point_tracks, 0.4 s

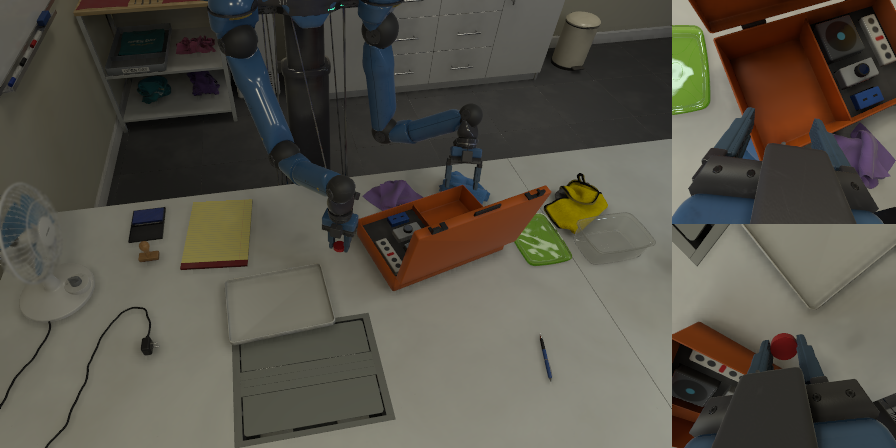R 11 62 1392, -1 69 72, -95 -23 21, 36. L 411 -128 1532, -7 97 22, -99 -10 9, 80. Base. Camera 1182, 0 -67 -74
0: (339.2, 215.5, 1.305)
1: (347.6, 246.0, 1.386)
2: (329.8, 241.5, 1.398)
10: (465.2, 147.3, 1.505)
11: (444.8, 182.8, 1.537)
12: (475.7, 185.4, 1.527)
base: (0.000, 0.000, 0.000)

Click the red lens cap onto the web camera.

0: (366.8, 205.6, 1.328)
1: (368.4, 233.8, 1.415)
2: (361.8, 233.3, 1.417)
